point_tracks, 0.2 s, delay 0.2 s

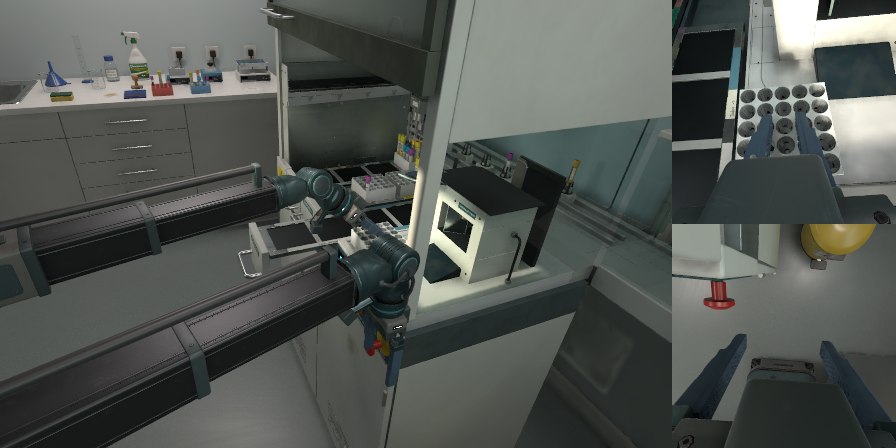R 82 260 786, -4 85 52, 38 49 -78, 80. L 107 20 1032, 65 45 61, 39 49 -78, 24. Camera 1525, 4 -85 -52
0: (384.5, 313.0, 0.724)
1: (366.7, 340.9, 0.825)
2: (391.0, 380.7, 0.747)
10: (347.4, 208.4, 0.959)
11: (382.1, 235.7, 1.015)
12: (373.9, 226.8, 1.049)

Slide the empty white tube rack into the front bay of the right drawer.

0: (384.8, 313.3, 0.725)
1: (367.0, 341.1, 0.826)
2: (391.2, 380.8, 0.748)
10: (345.6, 207.8, 0.957)
11: (379.7, 231.0, 1.021)
12: (375.9, 226.9, 1.037)
